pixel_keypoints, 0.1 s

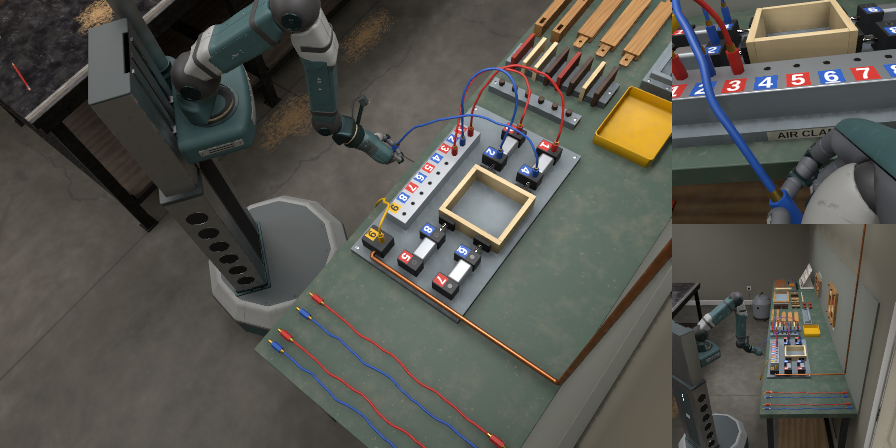R 167 -208 1533, 58 -15 80, 54 81 -24, 2, tips 18 34 106, 18 57 108, 7 45 63. Base. Camera 2100, -16 -47 -87

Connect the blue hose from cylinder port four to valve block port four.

R538369465559367467563372468t502519490i505481486m500500500 B500500500
